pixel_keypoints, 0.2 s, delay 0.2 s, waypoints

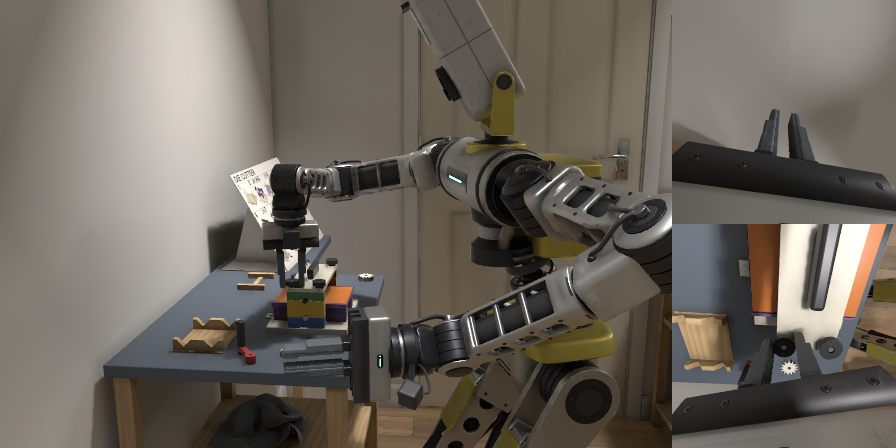R -90 116 1366, 2 98 20, 99 -5 13, 28. L -54 170 839, -99 5 -11, -2 -98 -21, 13. Base. Camera 511, -2 -98 -21

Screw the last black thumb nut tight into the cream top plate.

R453497500438583499472580501 L550690500 B500500500
